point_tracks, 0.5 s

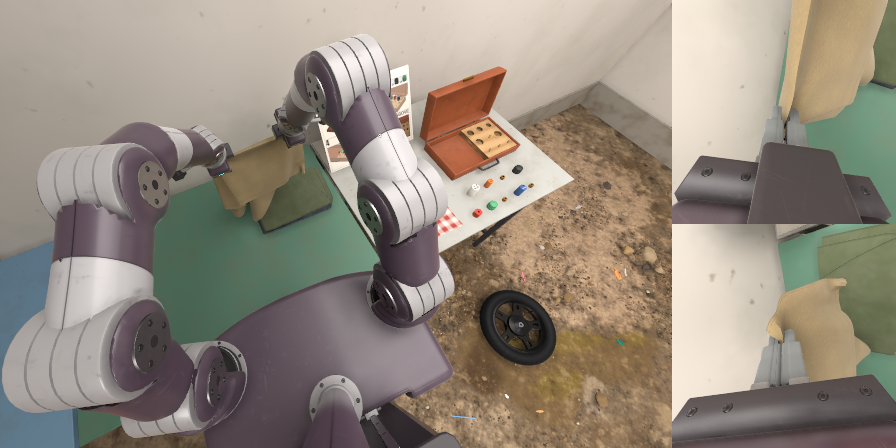R -147 -267 792, -27 -11 96, 37 90 21, 5. L -330 -177 748, -27 -9 96, 37 91 19, 7. Base. Camera 897, 0 -46 -89
0: (290.1, 123.8, 0.677)
1: (284.1, 129.8, 0.789)
2: (287.4, 137.8, 0.795)
10: (210.8, 153.7, 0.633)
11: (220.5, 165.0, 0.750)
12: (216.1, 155.7, 0.745)
base: (0.000, 0.000, 0.000)

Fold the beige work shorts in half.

0: (294.7, 113.6, 0.704)
1: (287.6, 118.8, 0.815)
2: (290.2, 125.3, 0.820)
10: (219.1, 142.1, 0.661)
11: (225.5, 151.6, 0.777)
12: (221.4, 143.1, 0.770)
